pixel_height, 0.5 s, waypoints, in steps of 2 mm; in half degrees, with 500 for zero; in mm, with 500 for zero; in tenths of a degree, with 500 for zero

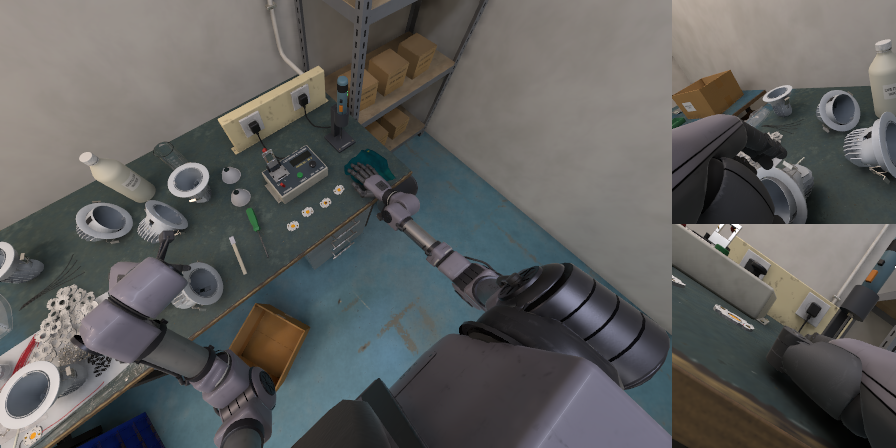R 107 815 466, -35 87 34, -52 -48 70, 40, tips 57 93 69, 30 144 96, 5 153 102, -20 145 97, -44 122 85. L -419 530 92, -15 96 24, 99 14 6, 96, tips 15 12 123, 26 -105 124, 5 -106 125, -16 -106 122, -40 -102 103. Base. Camera 1526, 0 93 36, 100 0 0

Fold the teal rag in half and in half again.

R362182384500500500501t504499500i500500500m500500500r500499501l500499500 L157268498 B500500500
